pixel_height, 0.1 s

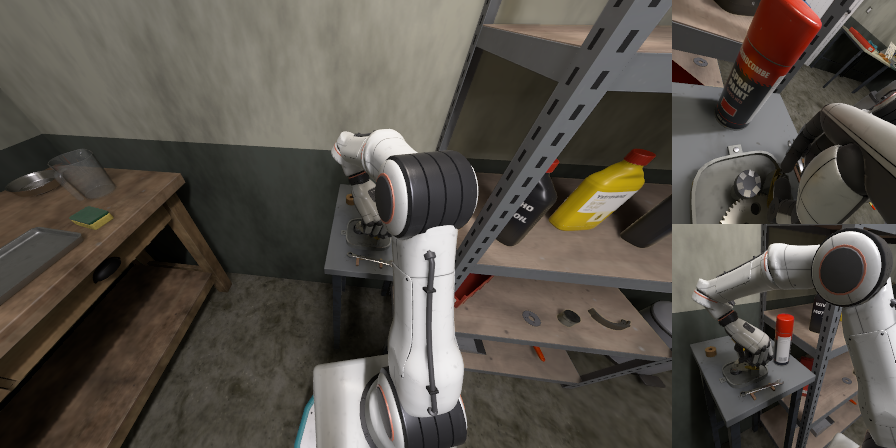R 135 562 523, -1 100 0, 62 1 -79, 0, tips 24 50 155, 26 82 156, 9 61 92, -14 59 81, -31 58 74. Base. Camera 616, 0 70 71, 100 0 0

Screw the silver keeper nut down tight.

R374232055501456500502t500499500i499501500m500500500r500500501l501500501 B500500500
